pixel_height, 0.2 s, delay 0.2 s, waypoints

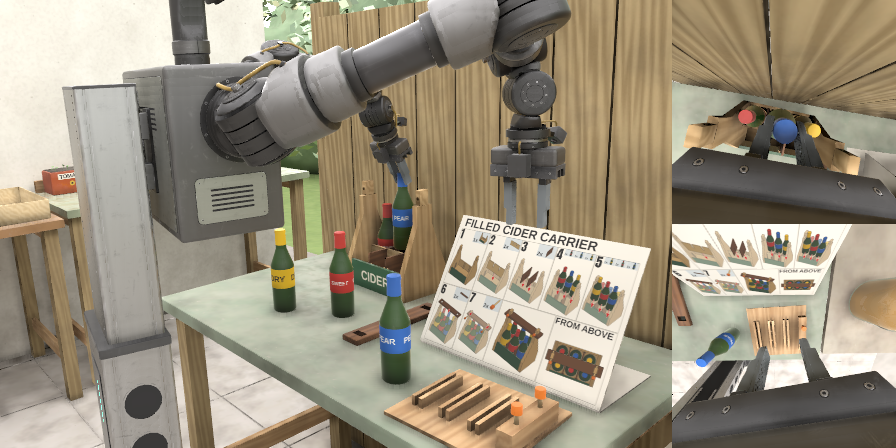R 311 253 1025, 1 100 -1, 79 -1 -62, 42. L 170 290 1695, 34 91 25, 59 0 -81, 28. Camera 592, -1 23 97, 100 5 0

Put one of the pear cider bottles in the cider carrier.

R525217340500500500500 L402189272500499499472
